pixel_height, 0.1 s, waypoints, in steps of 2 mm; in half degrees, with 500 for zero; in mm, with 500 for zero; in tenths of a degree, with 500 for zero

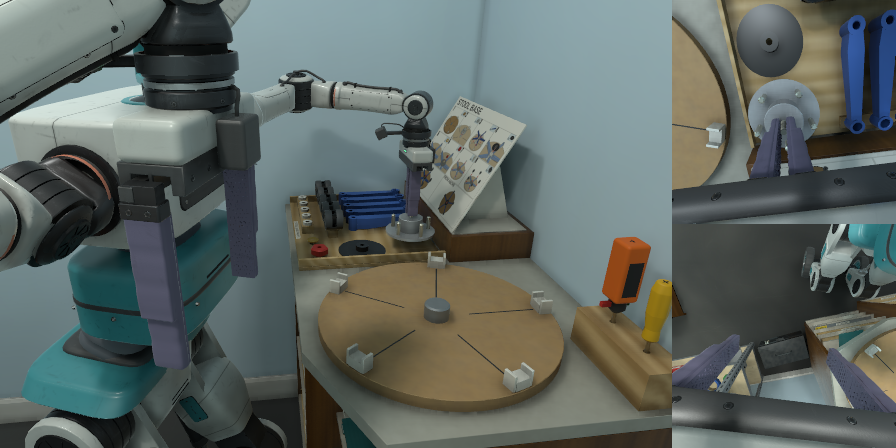R -104 227 368, 0 100 0, 22 0 98, 128. L 192 457 1176, 0 100 -1, -14 1 99, 9. Base. Camera 1350, 0 39 92, 100 0 0

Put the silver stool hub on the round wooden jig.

R212301561 L409206463501501500492 B501500500
